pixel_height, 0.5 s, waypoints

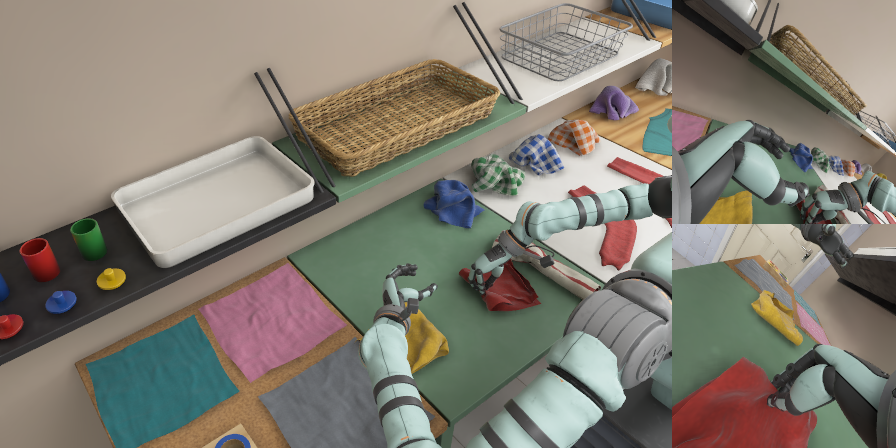R 294 1002 939, -11 99 -3, -96 -11 -25, 0, tips 12 28 105, 21 39 104, 4 42 107. L 133 820 799, 80 17 57, 58 0 -82, 45, tips 13 -11 104, 18 -68 105, 3 -68 105. Base. Camera 1028, -3 65 76, 100 4 0

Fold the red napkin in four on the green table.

R464285027500524507500t502519494i495492496m500491495 L421278208500500500501t500500500i500500500m500500500 B499500500
